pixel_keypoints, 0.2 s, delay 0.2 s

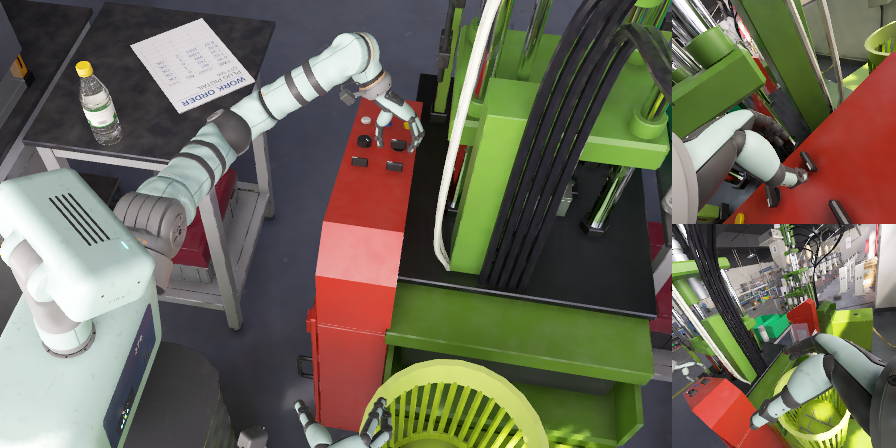R 6 222 845, -3 -44 90, 100 2 4, 81, tips 13 -10 103, 18 89 104, 3 90 105. L 120 -158 1393, -5 79 61, -98 -14 10, 46, tips 13 -10 105, 18 -69 105, 4 -69 105. Camera 2054, 0 -59 -81

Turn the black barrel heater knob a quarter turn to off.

R508873500463770500545772500 L565304503543382503573388503t500500500i500500500m500500500
